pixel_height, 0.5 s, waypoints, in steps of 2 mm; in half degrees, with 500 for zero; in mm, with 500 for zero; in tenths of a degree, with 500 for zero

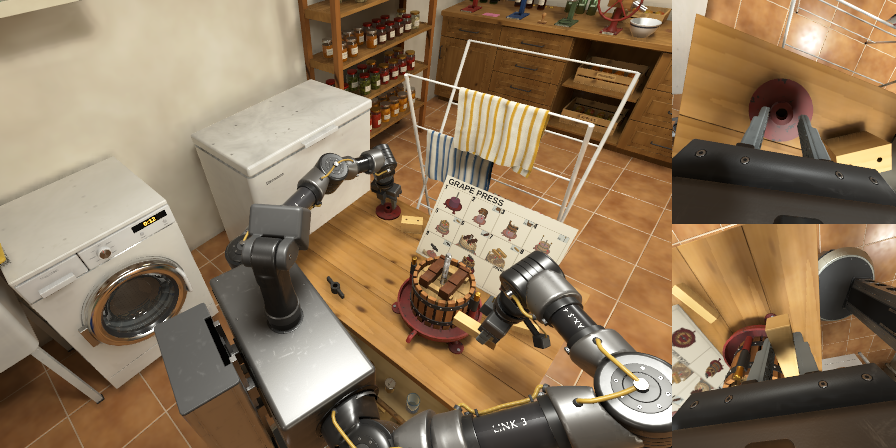R 306 831 489, -15 98 14, -70 0 -72, 27. L 151 997 1186, 16 97 20, 80 0 -60, 41. Base. Camera 1825, -4 68 73, 100 6 0

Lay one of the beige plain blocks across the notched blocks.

R448287514501500500474 L388203414 B500500500
